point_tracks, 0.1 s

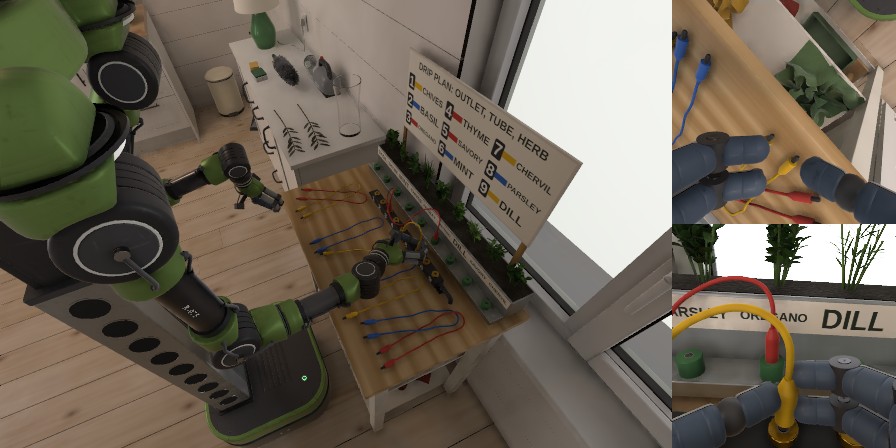R 254 57 951, 92 -20 34, 39 58 -71, 4, tips 0 -10 127, 12 12 130, -12 11 130. L -200 -51 1063, 57 55 61, -72 -4 70, 18, tips 0 18 129, 12 -17 131, -12 -17 131. Base. Camera 1608, -9 -64 -77
0: (386.0, 251.7, 0.910)
1: (419.0, 239.8, 0.959)
2: (423.7, 245.0, 0.942)
3: (0.000, -0.010, 0.127)
4: (0.012, 0.012, 0.130)
5: (-0.012, 0.011, 0.130)
10: (247.8, 184.9, 0.989)
11: (271.1, 207.5, 1.077)
12: (277.9, 207.6, 1.050)
13: (0.000, 0.018, 0.129)
14: (0.012, -0.017, 0.131)
15: (-0.012, -0.017, 0.131)
base: (0.000, 0.000, 0.000)

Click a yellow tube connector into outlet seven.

0: (385.9, 252.8, 0.914)
1: (419.1, 241.4, 0.961)
2: (423.1, 245.6, 0.947)
3: (0.000, 0.006, 0.117)
4: (0.012, -0.001, 0.123)
5: (-0.012, -0.001, 0.123)
10: (247.9, 185.0, 0.989)
11: (271.2, 207.6, 1.077)
12: (278.1, 207.7, 1.050)
13: (0.000, 0.018, 0.130)
15: (-0.012, -0.018, 0.131)
